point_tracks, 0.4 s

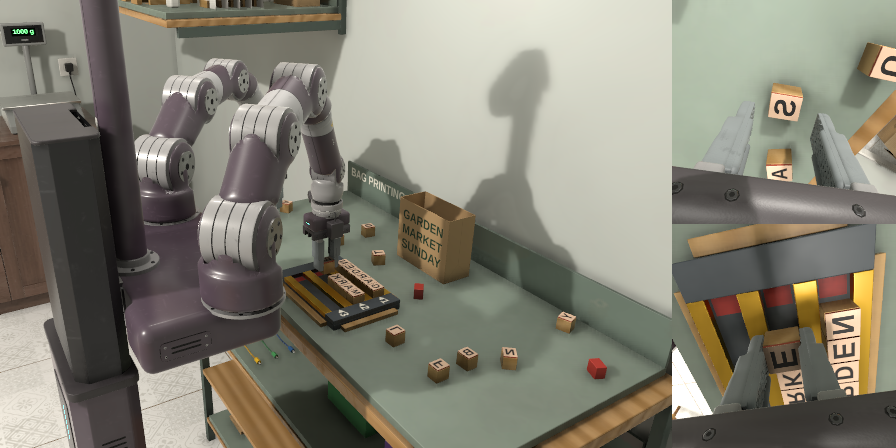R -23 87 1411, -2 92 39, 84 -20 50, 29. L -188 -64 1758, -1 92 40, -79 -25 56, 52. Base. Camera 1526, 2 -92 -40
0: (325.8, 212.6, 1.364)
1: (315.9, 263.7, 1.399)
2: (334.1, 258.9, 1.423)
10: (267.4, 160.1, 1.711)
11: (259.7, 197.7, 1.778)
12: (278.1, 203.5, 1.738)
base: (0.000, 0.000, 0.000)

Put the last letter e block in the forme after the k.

0: (327.6, 215.2, 1.360)
1: (322.8, 264.4, 1.404)
2: (330.3, 262.4, 1.414)
10: (267.2, 160.1, 1.710)
11: (259.5, 197.7, 1.778)
12: (277.9, 203.5, 1.738)
